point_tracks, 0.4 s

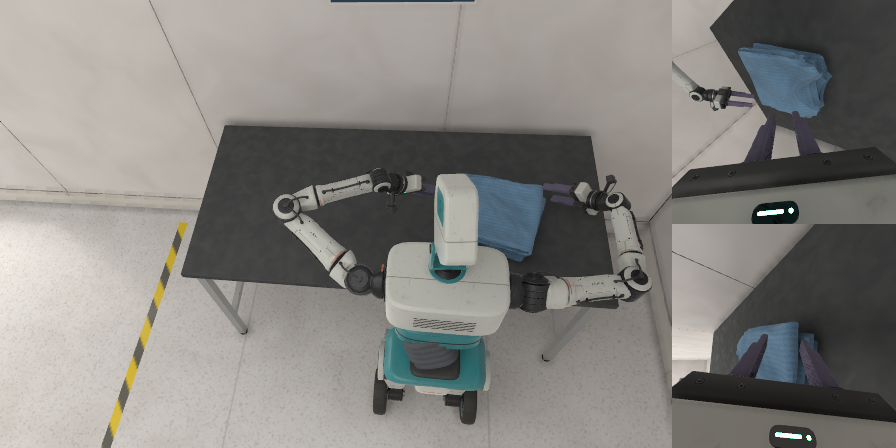R 788 -115 1884, -48 -19 85, 65 58 50, 60. L 336 -110 1755, 77 10 63, -64 10 77, 32. Base. Camera 2553, -9 -51 -86
0: (579.0, 196.5, 1.781)
1: (545.1, 184.9, 1.864)
2: (554.7, 198.3, 1.904)
10: (409.5, 185.6, 1.680)
11: (427.6, 191.7, 1.775)
12: (439.4, 189.6, 1.736)
base: (0.000, 0.000, 0.000)

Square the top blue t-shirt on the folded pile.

0: (579.6, 198.3, 1.787)
1: (545.8, 186.2, 1.869)
2: (555.0, 199.6, 1.909)
10: (409.5, 185.5, 1.680)
11: (427.5, 191.7, 1.775)
12: (439.4, 189.5, 1.736)
